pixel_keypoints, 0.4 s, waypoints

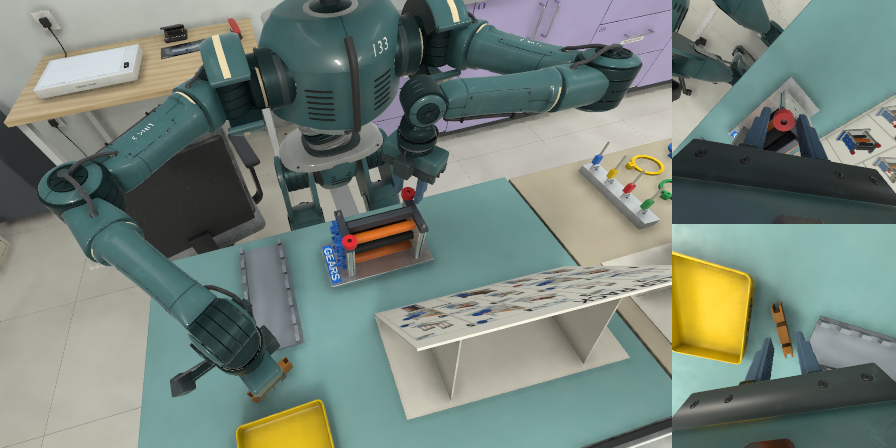R -123 253 565, 6 60 80, -70 -54 46, 31. L 149 -66 683, 7 60 80, 76 49 -43, 37. Base. Camera 661, -7 -60 -80

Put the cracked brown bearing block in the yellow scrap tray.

R416700554441744547424712544 L578382498 B500500500
